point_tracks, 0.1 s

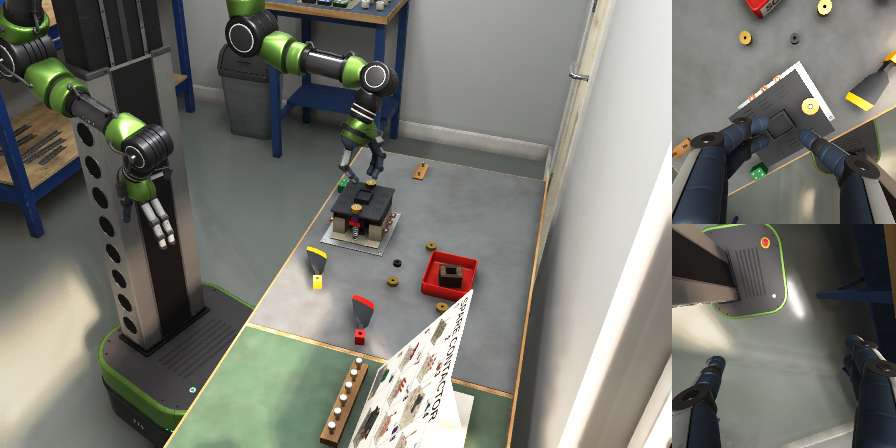R -425 10 1418, 0 83 55, 77 35 -53, 126, tips 0 -75 146, 12 74 147, -12 74 147. L 68 -120 1549, 13 82 56, -86 37 -36, 31, tips 0 24 146, 12 -24 147, -12 -24 146. Base. Camera 1732, 2 -81 -58
0: (135.4, 180.8, 1.352)
1: (125.6, 216.2, 1.457)
2: (165.4, 239.4, 1.379)
3: (0.000, -0.075, 0.146)
4: (0.012, 0.074, 0.147)
5: (-0.012, 0.074, 0.147)
10: (357.6, 129.4, 1.482)
11: (353.9, 177.4, 1.539)
12: (371.5, 170.2, 1.558)
13: (0.000, 0.024, 0.146)
14: (0.012, -0.024, 0.147)
15: (-0.012, -0.024, 0.146)
base: (0.000, 0.000, 0.000)

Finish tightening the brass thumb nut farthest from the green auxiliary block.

0: (135.3, 180.9, 1.352)
1: (125.6, 216.2, 1.457)
2: (165.3, 239.4, 1.379)
10: (359.9, 134.4, 1.465)
11: (356.3, 183.4, 1.519)
12: (364.2, 172.7, 1.556)
14: (0.012, -0.023, 0.147)
15: (-0.012, -0.024, 0.147)
